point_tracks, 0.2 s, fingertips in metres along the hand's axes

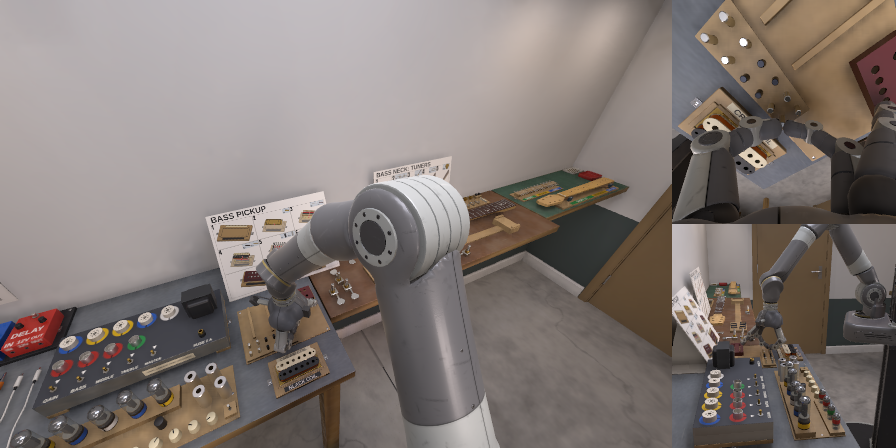R -130 326 776, 0 79 61, 26 -59 76, 0, tips 0 -15 158, 30 118 162, 0 9 160, -30 119 162. Base. Camera 745, 0 -81 -58
0: (286.2, 309.5, 0.702)
1: (289.6, 336.6, 0.768)
2: (292.3, 330.3, 0.783)
3 thumb: (0.000, -0.015, 0.158)
4 index: (0.030, 0.118, 0.162)
5 middle: (0.000, 0.009, 0.160)
6 ring: (-0.030, 0.119, 0.162)
base: (0.000, 0.000, 0.000)

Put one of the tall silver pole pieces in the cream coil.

0: (286.0, 306.8, 0.694)
1: (289.4, 334.4, 0.760)
2: (292.1, 328.2, 0.775)
3 thumb: (0.000, -0.011, 0.156)
4 index: (0.030, 0.110, 0.168)
5 middle: (0.000, 0.004, 0.157)
6 ring: (-0.030, 0.111, 0.168)
